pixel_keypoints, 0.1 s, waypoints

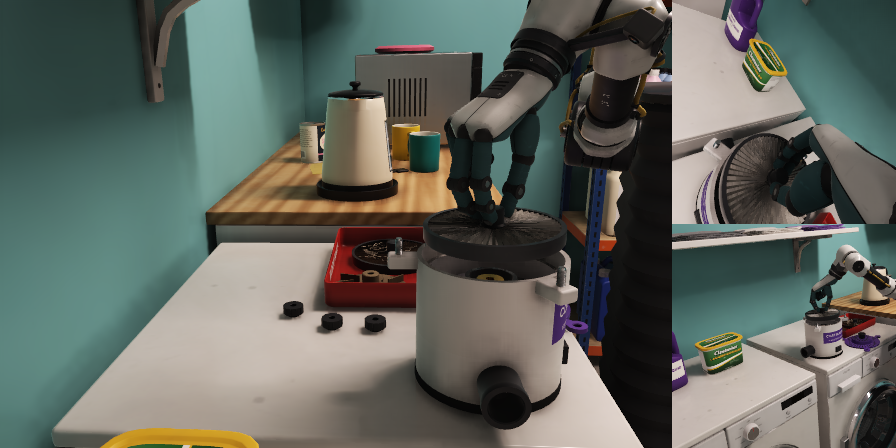R 163 -17 601, 3 96 28, -88 16 -46, 15, tips 15 31 124, 23 60 125, 6 62 125, -11 43 56, -22 42 51. Base. Camera 354, -3 -96 -28

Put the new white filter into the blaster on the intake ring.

R663309504664483498649488509t501517495i499493498m500492497r500499500l501499500 B501500500
